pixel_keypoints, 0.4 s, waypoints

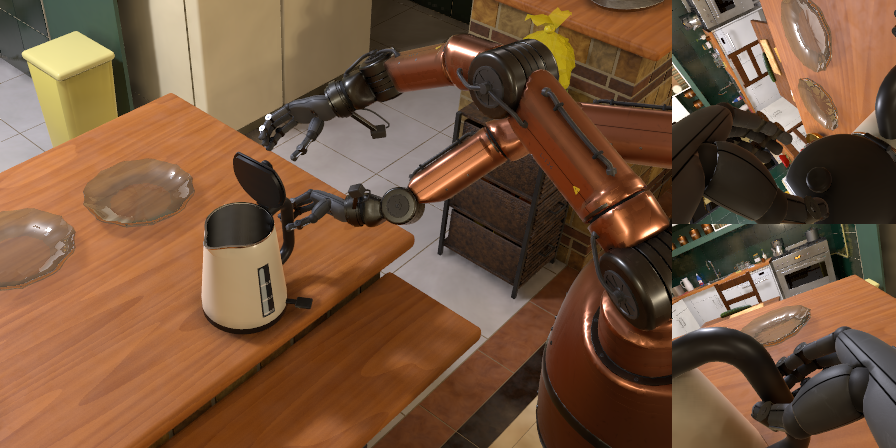R -89 -6 1566, -85 51 -10, -43 -58 69, 20, tips 13 23 105, 18 54 106, 3 57 105, -11 55 102. L -92 -129 1448, -57 80 -19, 70 35 -63, 54, tips 13 -6 105, 18 -72 106, 3 -73 105, -10 -73 102. Camera 1131, 2 -76 -65

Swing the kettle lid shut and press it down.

R506445500454499504449488496t502520494i499483495m500494498r500496499 L484312499456400501431384497t500495500i500503500m500505500r500505500
